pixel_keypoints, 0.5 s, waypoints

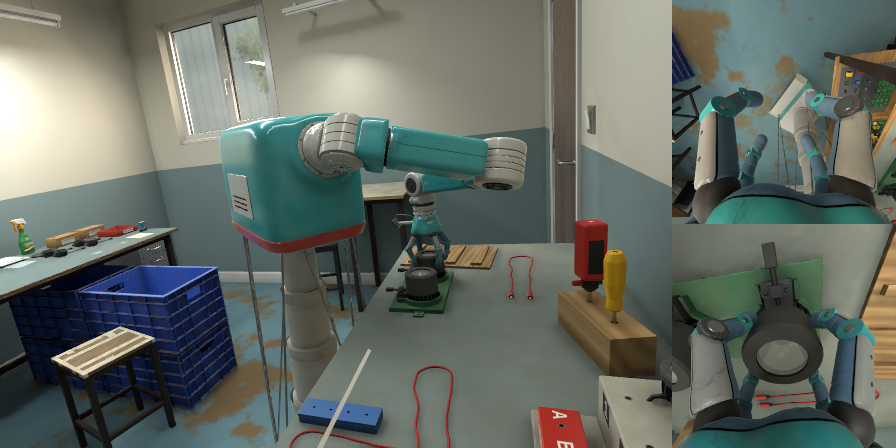R 260 98 1146, 15 97 19, 95 -19 24, 75, tips 0 -45 123, 44 0 122, 0 44 123, -45 0 123. L -20 -64 1608, 12 97 23, 95 -18 27, 63, tips 0 38 123, 38 0 123, 0 -38 123, -38 0 123. Base. Camera 453, -13 -97 -23

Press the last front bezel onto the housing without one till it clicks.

R588488501574558499610546502t500493500i508500501m500509500r492500500 L490428500505471501483477499t500500500i500500500m500500500r500500500 B500500500
